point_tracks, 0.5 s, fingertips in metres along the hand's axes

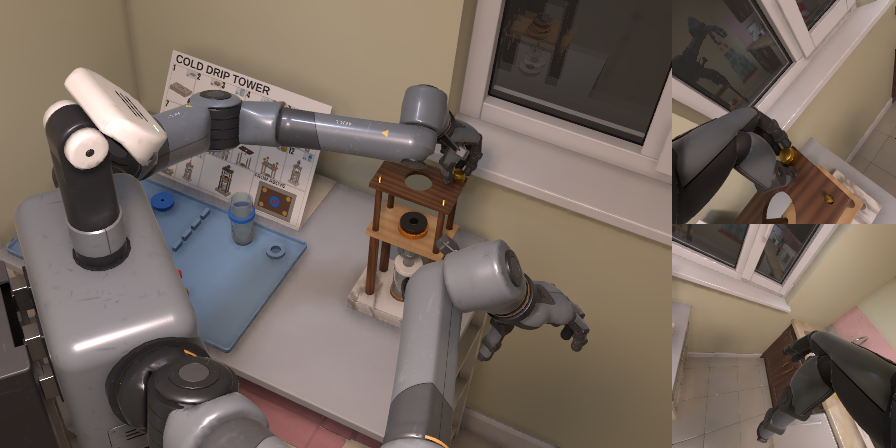R 252 153 1219, -3 69 72, 92 -27 30, 96, tips 17 -13 122, 29 106 123, 6 107 125, -18 107 121. L 225 -96 1701, -4 70 71, -72 48 -51, 27, tips 16 -25 123, 26 -69 125, 6 -68 124, -13 -40 67. Base. Camera 2315, 3 -69 -72
0: (541.7, 279.5, 1.133)
1: (486.4, 351.1, 1.202)
2: (560.6, 324.5, 1.236)
3 thumb: (0.017, -0.013, 0.122)
4 index: (0.029, 0.106, 0.123)
5 middle: (0.006, 0.107, 0.125)
6 ring: (-0.018, 0.107, 0.121)
10: (464.7, 121.1, 1.616)
11: (447.4, 177.1, 1.689)
12: (463.8, 165.6, 1.713)
13 thumb: (0.016, -0.025, 0.123)
14 index: (0.026, -0.069, 0.125)
15 middle: (0.006, -0.068, 0.124)
16 ring: (-0.013, -0.040, 0.067)
base: (0.000, 0.000, 0.000)

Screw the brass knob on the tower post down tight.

0: (541.6, 279.6, 1.132)
1: (486.4, 351.2, 1.202)
2: (560.5, 324.6, 1.236)
10: (465.9, 121.8, 1.616)
11: (459.4, 180.3, 1.686)
12: (453.9, 163.3, 1.718)
13 thumb: (0.017, -0.025, 0.123)
14 index: (0.026, -0.068, 0.125)
15 middle: (0.006, -0.069, 0.124)
16 ring: (-0.013, -0.040, 0.066)
